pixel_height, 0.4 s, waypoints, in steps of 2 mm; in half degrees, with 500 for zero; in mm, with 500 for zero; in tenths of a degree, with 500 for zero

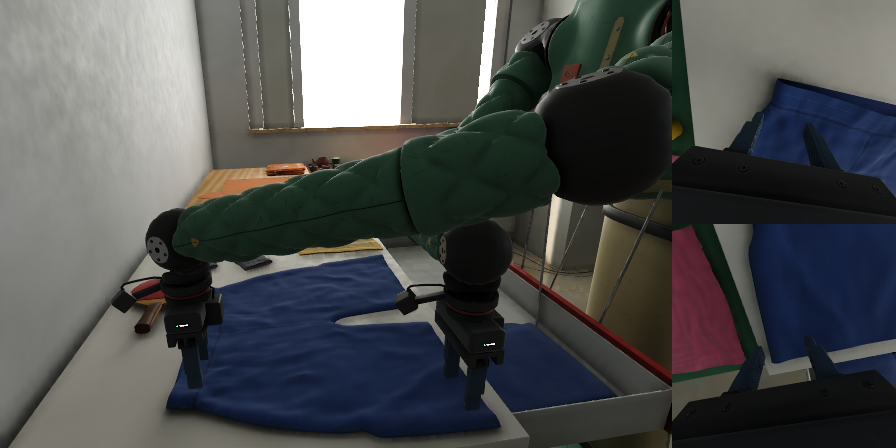R 173 406 479, 0 100 0, -16 0 99, 56. L -219 402 525, 0 100 0, -16 0 99, 56. Base. Camera 1285, -1 32 95, 100 2 0

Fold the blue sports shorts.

R455408418500500500500 L200388419500500500500 B500500500
